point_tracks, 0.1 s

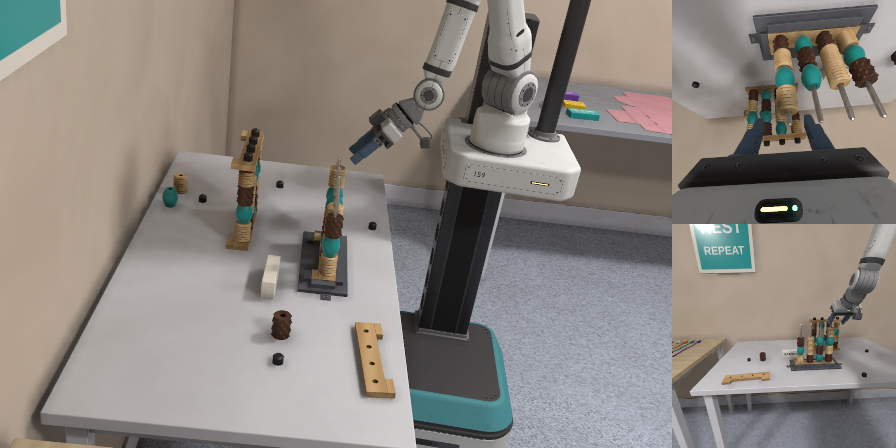R 47 -169 1771, -76 59 28, 2 45 -89, 57. Base. Camera 916, 12 -88 -46
0: (393.7, 121.1, 1.738)
1: (354.0, 146.9, 1.805)
2: (355.4, 158.4, 1.737)
base: (0.000, 0.000, 0.000)

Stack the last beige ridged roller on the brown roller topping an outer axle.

0: (378.9, 105.7, 1.748)
1: (339.0, 132.6, 1.810)
2: (341.5, 142.8, 1.741)
